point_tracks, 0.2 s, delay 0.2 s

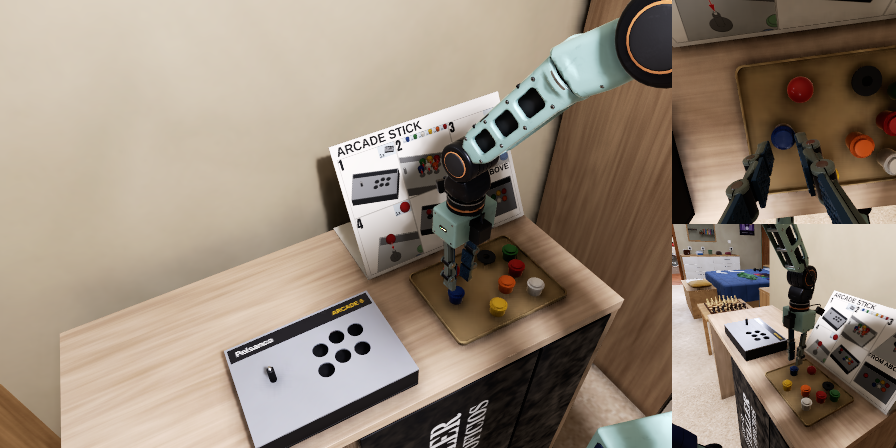R 240 100 950, 10 74 67, 84 -42 34, 29. Base. Camera 817, -10 -73 -67
0: (461.6, 229.3, 0.869)
1: (447.7, 279.6, 0.942)
2: (466.6, 268.1, 0.958)
base: (0.000, 0.000, 0.000)

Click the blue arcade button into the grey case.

0: (461.4, 232.6, 0.875)
1: (447.4, 282.3, 0.947)
2: (466.2, 270.8, 0.963)
